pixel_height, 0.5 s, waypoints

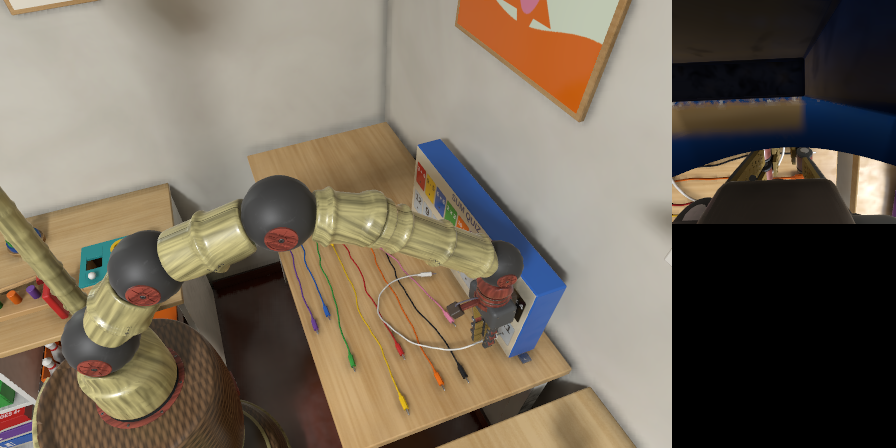R 281 930 516, 9 100 3, 32 0 -95, 11. Camera 989, -4 72 69, 100 6 0

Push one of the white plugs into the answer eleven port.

R487335061500500500489
